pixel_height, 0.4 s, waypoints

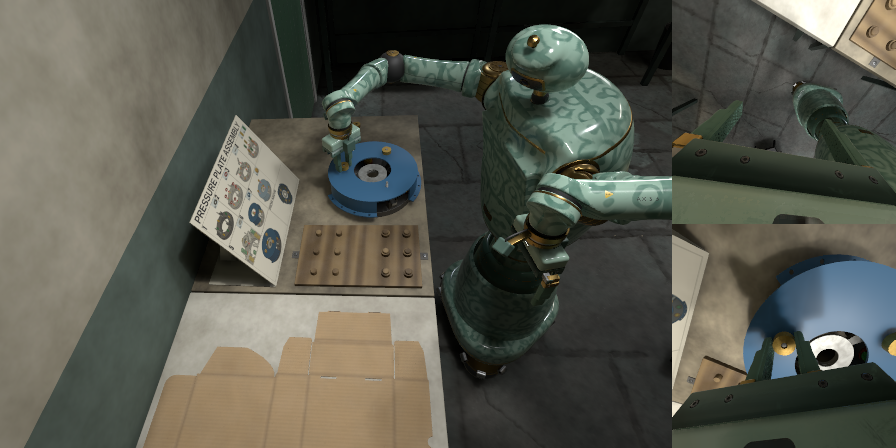R -46 838 971, 0 100 1, 77 0 64, 29. L 314 705 456, 0 100 0, -14 0 99, 110. Base. Camera 925, -6 75 66, 100 8 0

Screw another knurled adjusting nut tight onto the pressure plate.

R343164087500608501471 L523273220500500500500 B500500500
